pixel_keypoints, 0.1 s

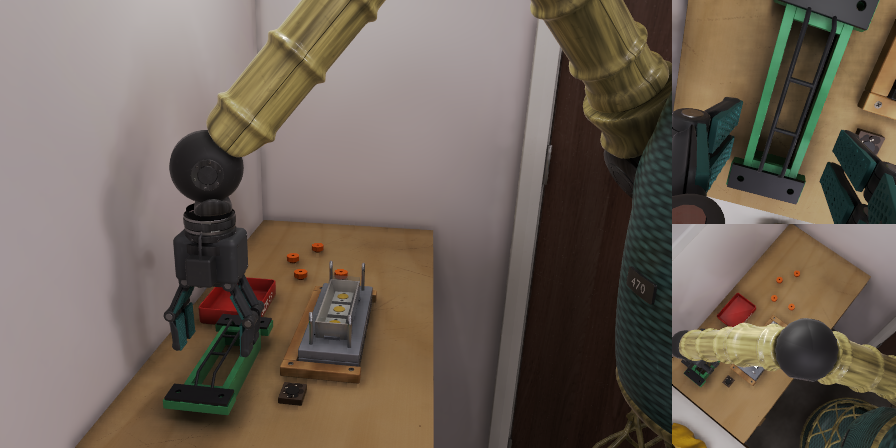R -159 149 779, -2 94 33, 99 7 -13, 78. Camera 1364, 1 -94 -34

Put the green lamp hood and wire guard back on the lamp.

R380558524350674522419684523
